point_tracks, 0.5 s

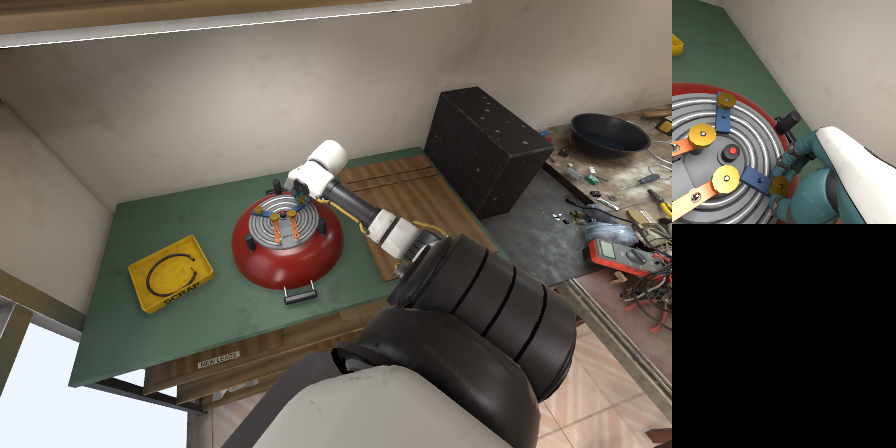R -99 -75 833, 0 63 78, -68 -57 46, 16, tips 13 30 124, 24 60 126, 6 62 126, -10 43 56, -22 41 51. Base. Head -51 51. Camera 732, 0 -63 -78
0: (297.4, 166.3, 0.740)
1: (305.6, 201.2, 0.824)
2: (297.9, 194.8, 0.841)
3: (0.013, 0.030, 0.124)
4: (0.024, 0.060, 0.126)
5: (0.006, 0.062, 0.126)
6: (-0.010, 0.043, 0.056)
7: (-0.022, 0.041, 0.051)
base: (0.000, 0.000, 0.000)
head: (-0.890, 0.888)

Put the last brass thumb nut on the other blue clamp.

0: (297.5, 166.1, 0.741)
1: (300.3, 200.3, 0.827)
2: (303.2, 195.4, 0.840)
3: (0.017, 0.040, 0.121)
4: (0.022, 0.053, 0.124)
5: (0.006, 0.055, 0.123)
6: (-0.011, 0.042, 0.056)
7: (-0.021, 0.041, 0.052)
